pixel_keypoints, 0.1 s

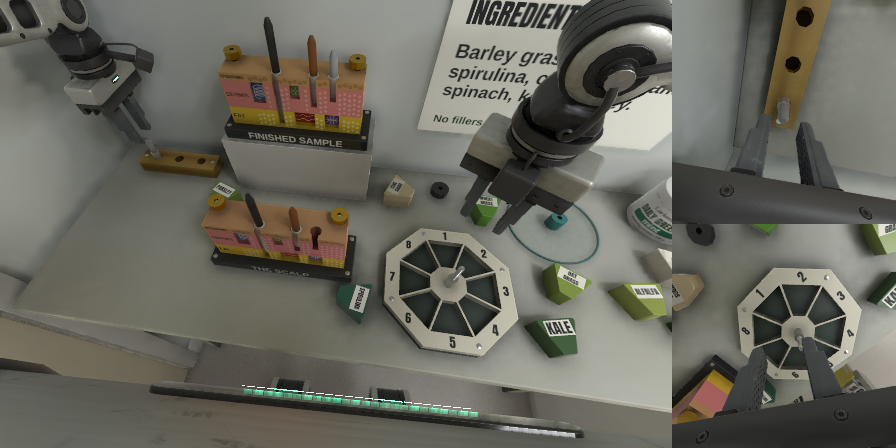R 198 -12 382, 0 54 84, 78 52 -34, 35. L -394 -188 576, 0 54 84, -14 83 -54, 26. Base. Head 5 57. Camera 481, 0 -54 -84

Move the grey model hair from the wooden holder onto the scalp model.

R701381500 L263272506299371505310348505
